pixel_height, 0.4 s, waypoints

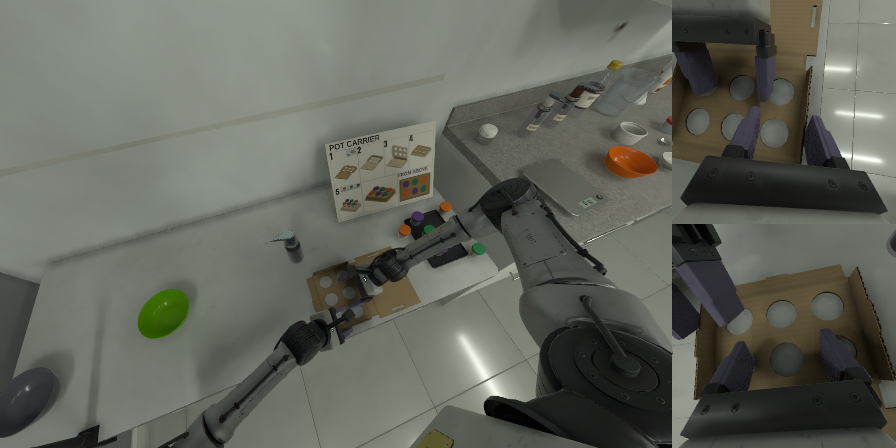R 41 766 222, -72 64 -26, -34 -1 94, 81. L 19 747 129, 58 71 40, 34 24 -91, 54. Base. Camera 789, 0 85 53, 100 0 0

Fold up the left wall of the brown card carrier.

R348292018499499500489 L339313020475499491498
